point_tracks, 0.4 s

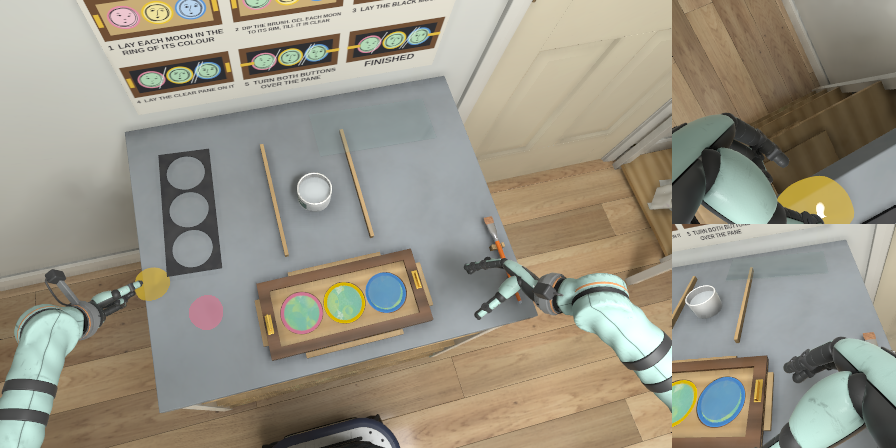R 241 114 869, -78 43 46, 2 -71 70, 81, tips 13 -10 103, 18 89 104, 3 90 105. L -393 128 969, 64 -40 65, 51 -41 -75, 32, tips 12 -9 105, 13 -69 105, 5 -37 63. Base. Camera 980, 6 -36 -93
0: (541.0, 261.8, 0.813)
1: (479.2, 313.3, 0.834)
2: (469.4, 266.4, 0.904)
3: (0.013, -0.010, 0.103)
4: (0.018, 0.089, 0.104)
5: (0.003, 0.090, 0.105)
10: (70.6, 322.0, 0.891)
11: (134.7, 285.0, 0.949)
12: (129.3, 293.3, 0.988)
13: (0.012, -0.009, 0.105)
14: (0.013, -0.069, 0.105)
15: (0.005, -0.037, 0.063)
base: (0.000, 0.000, 0.000)

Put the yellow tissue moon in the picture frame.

0: (541.0, 261.8, 0.814)
1: (479.2, 313.3, 0.834)
2: (469.4, 266.4, 0.904)
10: (73.4, 320.9, 0.891)
11: (136.9, 284.7, 0.953)
12: (132.2, 291.7, 0.986)
13: (0.013, -0.014, 0.105)
14: (0.013, -0.062, 0.105)
15: (0.005, -0.037, 0.062)
